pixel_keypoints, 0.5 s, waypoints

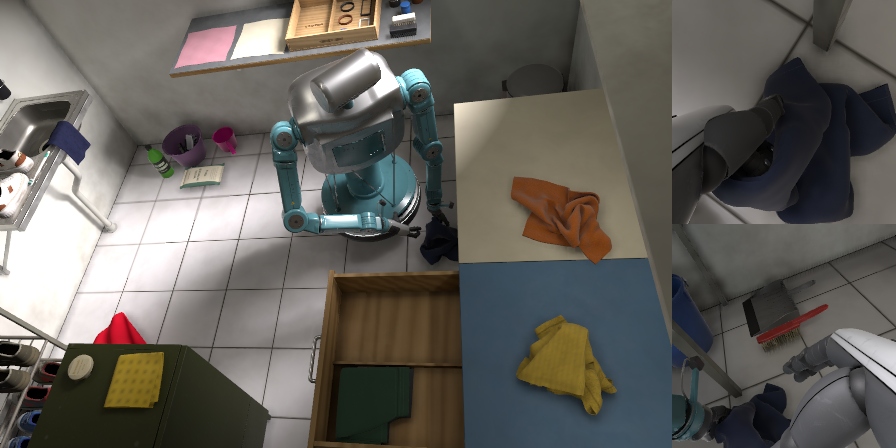R 291 -8 2121, 42 -28 86, 79 58 -20, 96, tips 15 -12 123, 21 103 125, 4 106 126. L 455 43 2364, -10 99 13, -37 9 -92, 0, tips 54 -100 78, 23 -47 56, 5 -46 55. Base. Camera 2121, -24 -56 -79

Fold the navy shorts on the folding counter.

R560508500t501500500i500502499m500500500 L597473501593512501594511501t500500500i500497499m500497497
